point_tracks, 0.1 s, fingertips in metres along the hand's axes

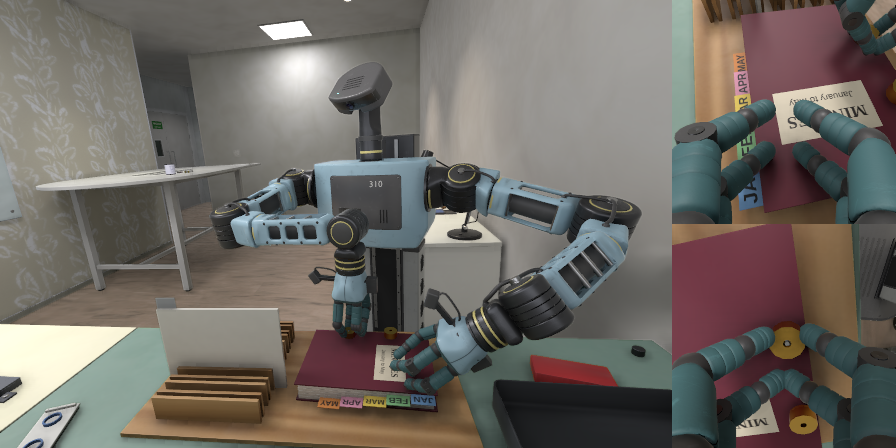R 37 221 665, 6 97 25, 34 -25 90, 16, tips 18 -14 128, 19 18 131, -19 5 126, -19 -4 126. L 117 238 529, -69 57 44, 36 -25 90, 12, tips 18 14 131, 19 -14 131, -19 -15 131, -19 15 131. Base. Camera 438, -6 -97 -24
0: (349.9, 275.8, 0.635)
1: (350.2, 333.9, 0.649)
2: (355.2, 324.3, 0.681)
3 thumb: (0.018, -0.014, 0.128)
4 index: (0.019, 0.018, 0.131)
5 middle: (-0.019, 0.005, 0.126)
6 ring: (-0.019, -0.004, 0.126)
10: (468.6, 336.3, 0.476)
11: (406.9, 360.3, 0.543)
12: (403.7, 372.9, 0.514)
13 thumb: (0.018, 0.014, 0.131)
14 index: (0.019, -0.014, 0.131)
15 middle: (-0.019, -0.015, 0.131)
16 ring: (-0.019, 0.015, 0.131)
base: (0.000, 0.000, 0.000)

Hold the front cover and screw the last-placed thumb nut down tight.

0: (347.2, 277.4, 0.626)
1: (346.4, 333.4, 0.649)
2: (354.2, 329.8, 0.660)
3 thumb: (0.018, -0.001, 0.123)
4 index: (0.018, -0.007, 0.117)
5 middle: (-0.019, -0.010, 0.116)
6 ring: (-0.019, 0.011, 0.116)
10: (467.1, 338.0, 0.477)
11: (405.7, 361.5, 0.544)
12: (402.5, 374.1, 0.516)
13 thumb: (0.018, 0.015, 0.131)
15 middle: (-0.019, -0.020, 0.133)
16 ring: (-0.019, 0.018, 0.132)
base: (0.000, 0.000, -0.001)
